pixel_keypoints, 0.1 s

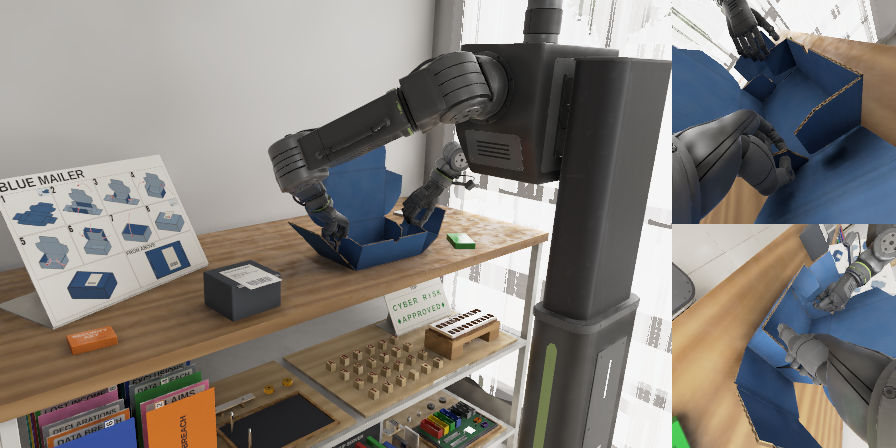R 243 -6 1536, 1 80 59, -89 27 -35, 0, tips 54 80 67, 19 67 88, 4 71 93, -11 66 89, -26 58 77. L -2 60 1434, -9 94 33, -72 17 -67, 0, tips 12 -30 91, 16 -41 92, 6 -39 51, -9 -36 45, -19 -35 43. Base. Camera 487, 2 -96 -27

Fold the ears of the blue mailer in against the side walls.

R580441517583497509578500508t500500500i501501501m500500501r500500500l500500500 L500471503495539501500536501t505482488i504514488m500500502r500501502l500500500 B500500500
